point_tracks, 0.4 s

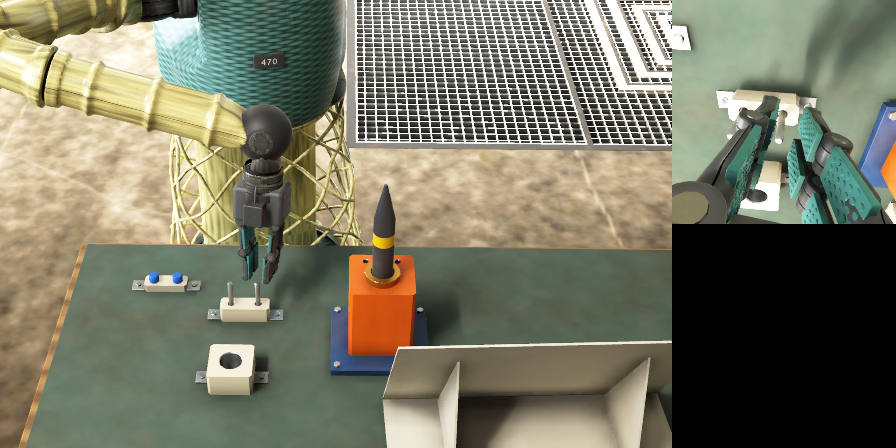R -122 67 1686, -6 89 46, 97 16 -18, 20. Base. Camera 1201, 0 -78 -62
0: (261.2, 197.7, 1.631)
1: (247.5, 262.4, 1.689)
2: (271.3, 266.5, 1.682)
base: (0.000, 0.000, 0.000)

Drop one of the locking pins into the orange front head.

0: (261.4, 205.3, 1.642)
1: (247.8, 269.5, 1.700)
2: (271.5, 273.6, 1.693)
base: (0.000, 0.000, 0.001)
